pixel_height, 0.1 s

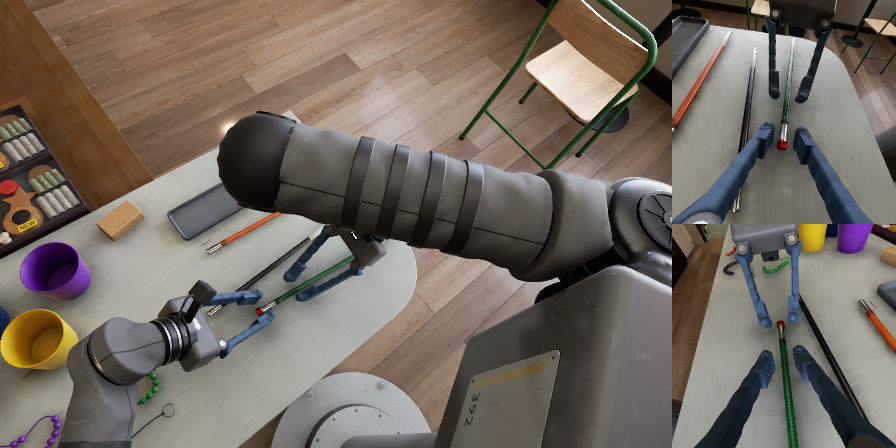R 33 736 247, -68 57 -46, -56 0 83, 26. L -35 735 201, 67 60 44, 55 0 -83, 26. Camera 763, 12 89 45, 99 -13 0

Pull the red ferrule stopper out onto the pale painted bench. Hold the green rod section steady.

R298285018500500500500 L258309019500500500500
